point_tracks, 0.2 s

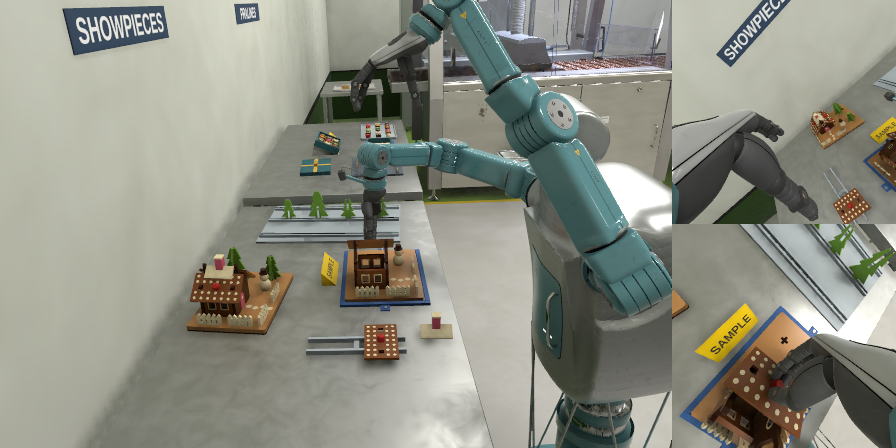R 93 39 1428, -1 96 -28, 11 28 95, 10, tips 16 33 124, 24 57 126, 7 59 125. L 100 -234 1016, 0 92 39, 100 2 -5, 96, tips 15 12 123, 21 -106 124, 4 -106 125. Base. Camera 711, -6 -92 -39
0: (368.9, 195.7, 1.461)
1: (369.0, 235.9, 1.414)
2: (369.4, 238.6, 1.442)
3: (0.016, 0.033, 0.124)
4: (0.024, 0.057, 0.126)
5: (0.007, 0.059, 0.125)
10: (389.2, 37.1, 0.969)
11: (416.6, 102.9, 1.013)
12: (356.7, 102.2, 1.019)
13: (0.015, 0.012, 0.123)
14: (0.021, -0.106, 0.124)
15: (0.004, -0.106, 0.125)
base: (0.000, 0.000, 0.000)

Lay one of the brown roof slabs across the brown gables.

0: (369.3, 196.5, 1.461)
1: (369.1, 237.1, 1.417)
2: (369.4, 238.9, 1.436)
3: (0.017, 0.046, 0.120)
4: (0.023, 0.051, 0.124)
5: (0.006, 0.052, 0.122)
10: (389.2, 37.1, 0.969)
11: (416.7, 102.9, 1.013)
12: (356.7, 102.2, 1.019)
